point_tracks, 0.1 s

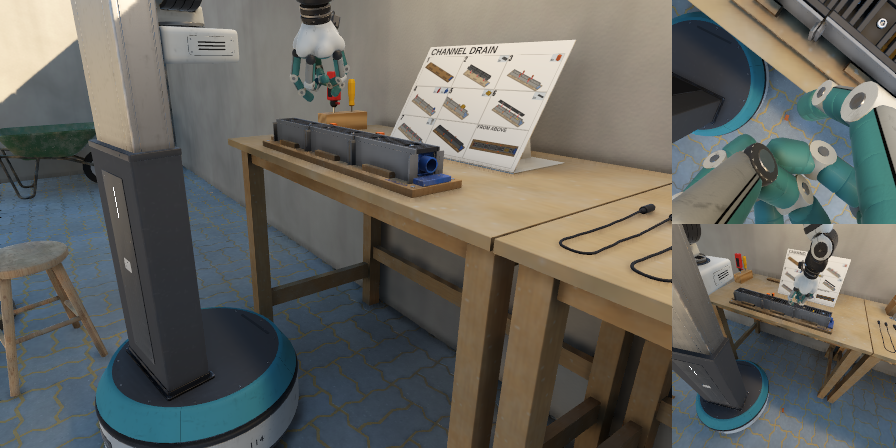R -27 -280 950, 7 76 64, 28 60 -75, 18, tips 0 28 97, 27 -9 146, 5 -10 115, -6 -9 116, -27 -9 147. Base. Camera 1100, -1 -94 -34
0: (316.9, 34.9, 0.873)
1: (320.0, 89.5, 0.964)
2: (324.5, 96.3, 0.936)
3: (0.000, 0.028, 0.097)
4: (0.027, -0.009, 0.146)
5: (0.005, -0.010, 0.115)
6: (-0.006, -0.009, 0.116)
7: (-0.027, -0.009, 0.147)
base: (0.000, 0.000, 0.000)

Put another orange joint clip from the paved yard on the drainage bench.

0: (308.2, 35.0, 0.837)
1: (317.2, 91.4, 0.927)
2: (315.4, 99.1, 0.898)
3: (0.000, 0.027, 0.098)
5: (-0.004, -0.012, 0.106)
6: (0.003, -0.010, 0.108)
